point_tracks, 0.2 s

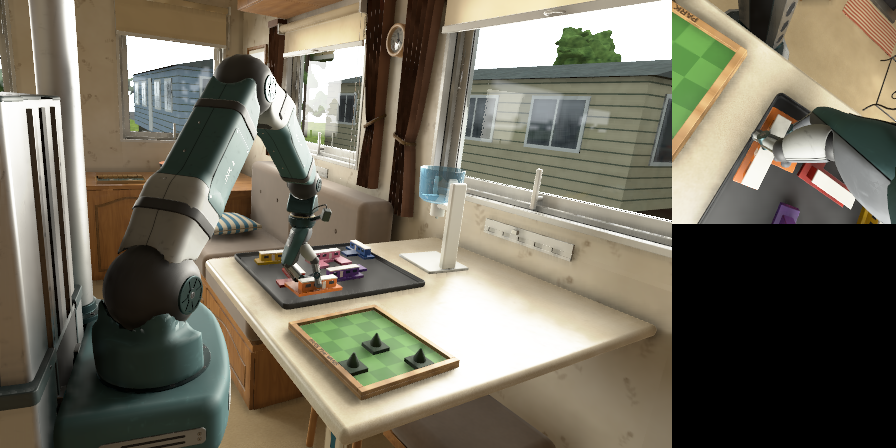R -54 134 1094, 51 77 39, -80 59 -11, 0, tips 61 46 114, 21 42 116, 5 43 114. Base. Camera 449, 7 -97 -25
0: (285.7, 241.3, 1.047)
1: (316.3, 275.7, 1.095)
2: (309.7, 280.7, 1.093)
3: (0.061, 0.046, 0.114)
4: (0.021, 0.042, 0.116)
5: (0.005, 0.043, 0.114)
base: (0.000, 0.000, 0.000)

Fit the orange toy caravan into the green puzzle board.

0: (287.0, 230.0, 1.036)
1: (318.4, 266.0, 1.079)
2: (311.6, 270.8, 1.078)
3: (0.055, 0.052, 0.114)
4: (0.021, 0.041, 0.115)
